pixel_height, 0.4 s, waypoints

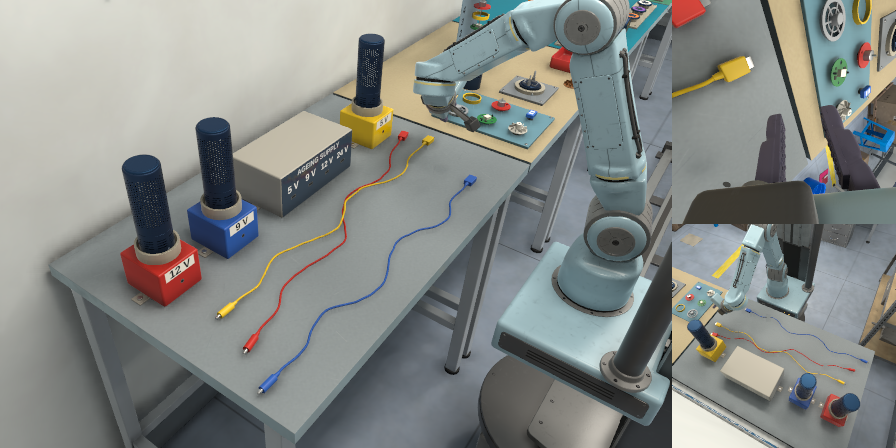R 275 679 1263, 30 75 59, 49 -65 58, 29. Camera 773, 2 63 78, 100 -3 0

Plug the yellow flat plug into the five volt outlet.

R438115089509544526500
